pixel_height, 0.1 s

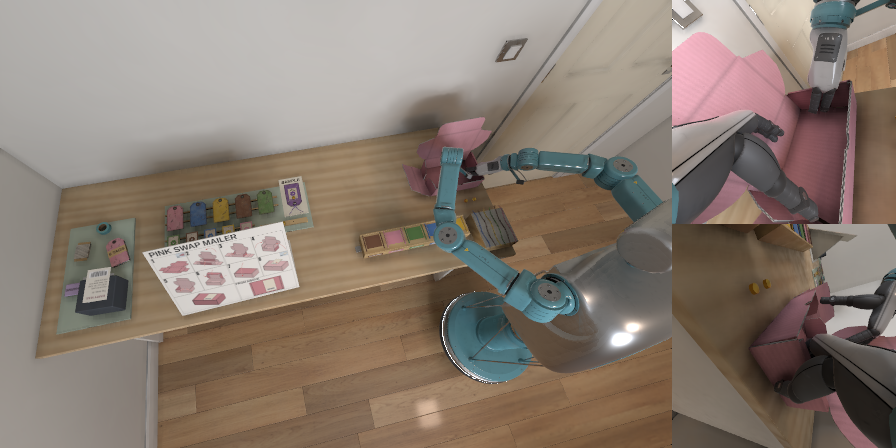R 630 1127 769, -7 87 49, -99 1 -17, 4, tips 13 46 123, 21 63 124, 4 65 124. L 479 1064 731, 0 100 -1, -47 -1 -88, 96, tips 15 12 123, 21 -106 124, 4 -106 126. Base. Camera 1151, 2 91 41, 100 -2 0

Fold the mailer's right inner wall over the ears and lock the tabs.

R473170024502499503496t506525485i500485495m500494497 L445169086t500500500i500500500m500500500 B500500500
